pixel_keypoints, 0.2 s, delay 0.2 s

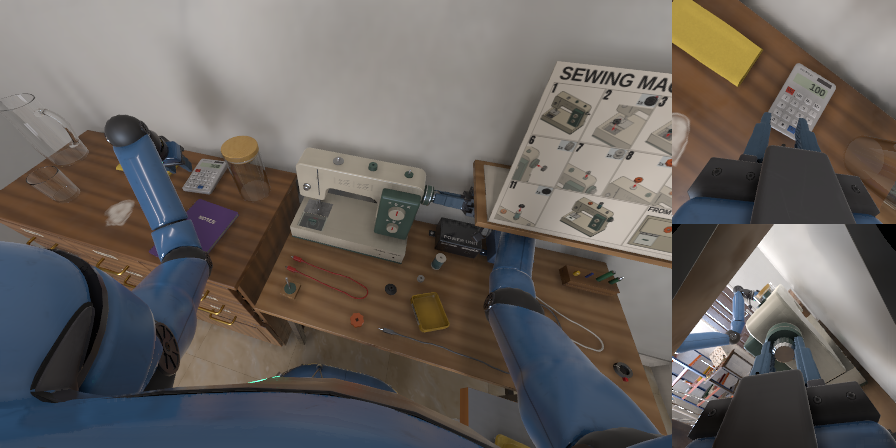R 291 -77 735, -96 -23 16, 24 -34 91, 31. L -471 -172 777, -9 11 99, 98 -14 10, 36. Base. Camera 757, 0 -59 -81

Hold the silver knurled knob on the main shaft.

R644473499602452508598466491 L321391499 B500500500
